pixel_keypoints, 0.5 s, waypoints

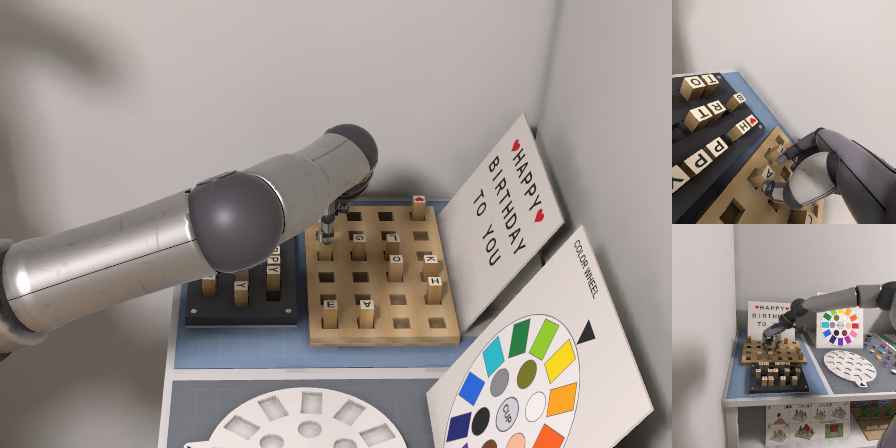R -12 4 1444, -4 80 60, -5 -60 80, 14, tips 13 21 104, 13 58 106, 5 36 62, -8 34 55. Base. Camera 927, 4 -80 -60

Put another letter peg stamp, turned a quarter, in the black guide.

R492410510489533512489514507t500507501i500493500m499500500r500500500 B500500500
